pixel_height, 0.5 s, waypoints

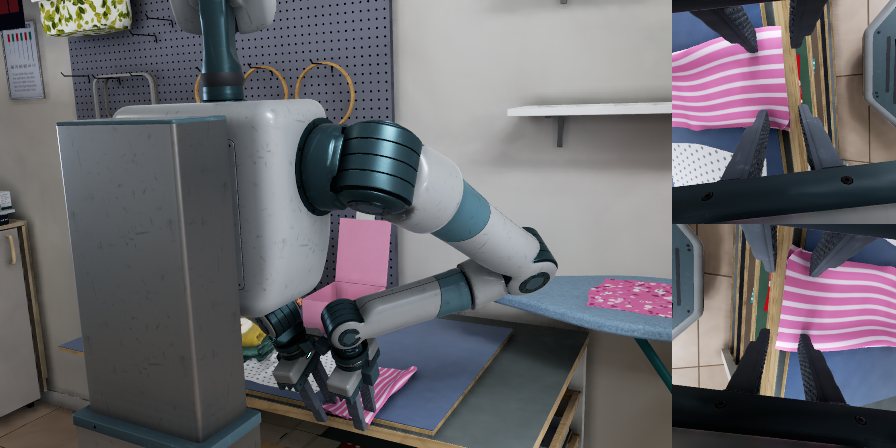R 31 636 1221, 13 90 42, 47 -43 78, 36. L -48 638 1266, 31 90 31, -43 42 -80, 37. Base. Camera 657, -1 20 98, 100 4 0

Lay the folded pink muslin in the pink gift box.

R364415020 L325407018 B500500500
